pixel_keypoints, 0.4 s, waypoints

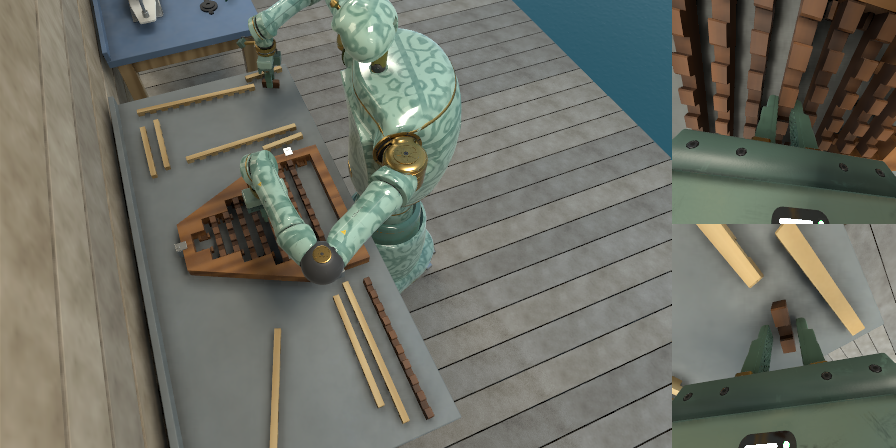R -229 -502 1529, -1 52 86, 7 -85 52, 30. L -184 -24 1219, -1 52 85, -93 31 -19, 16. Base. Camera 1080, 1 -52 -86

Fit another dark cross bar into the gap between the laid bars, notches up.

R430246506433296506435281506 L429454510431492511438489509 B500500500
